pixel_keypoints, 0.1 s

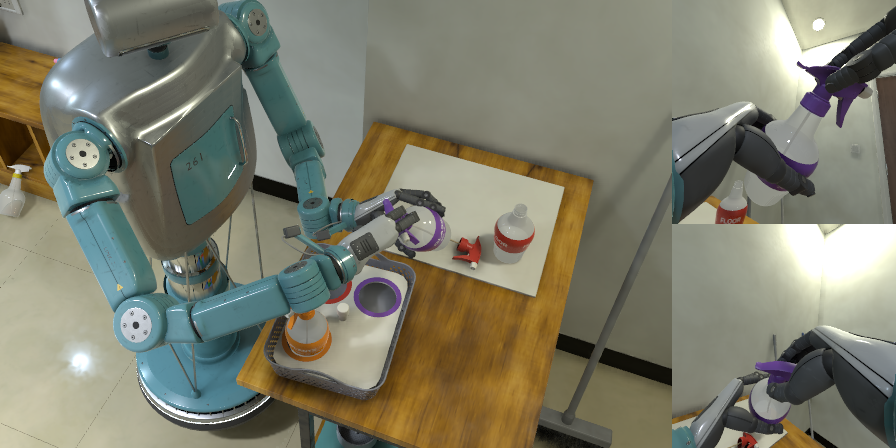R 96 -7 1278, 36 -25 90, 80 -41 -44, 32, tips 15 26 124, 21 68 125, 4 78 125. L 166 11 1367, 80 56 -21, -52 82 23, 82, tips 18 4 125, 20 -98 127, 3 -87 127. Base. Camera 2151, 0 -64 -77

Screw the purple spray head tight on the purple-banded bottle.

R536527498542503498562481500t500504500i500501500 L535455500574536499599479501t497480502i499511502m501511498
